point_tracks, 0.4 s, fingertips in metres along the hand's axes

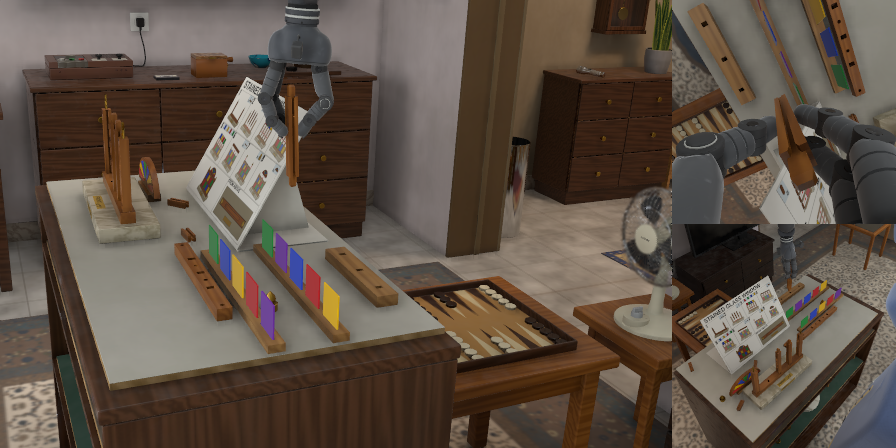R -74 -178 1476, -9 95 31, -99 -11 6, 6, tips 0 -15 176, 15 19 178, -15 9 177. Base. Camera 610, 4 -94 -34
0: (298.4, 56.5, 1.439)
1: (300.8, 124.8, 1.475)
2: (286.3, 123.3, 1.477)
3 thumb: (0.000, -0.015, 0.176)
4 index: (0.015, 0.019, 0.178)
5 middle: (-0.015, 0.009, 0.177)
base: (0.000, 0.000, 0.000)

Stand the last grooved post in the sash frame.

0: (258.4, 52.2, 1.505)
1: (259.5, 117.4, 1.541)
2: (249.0, 116.2, 1.542)
3 thumb: (0.000, -0.012, 0.175)
4 index: (0.015, 0.015, 0.177)
5 middle: (-0.015, 0.008, 0.177)
